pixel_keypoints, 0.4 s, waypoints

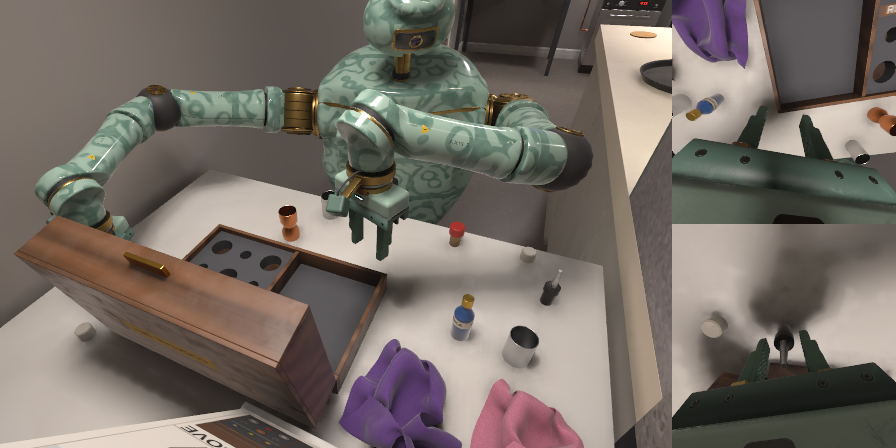R -414 111 741, 5 77 64, 9 -64 77, 43. L 56 32 629, 4 77 64, -67 -45 59, 46. Base. Camera 584, -5 -77 -64

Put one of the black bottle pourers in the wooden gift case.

R261514500281600503295567497 B500500500
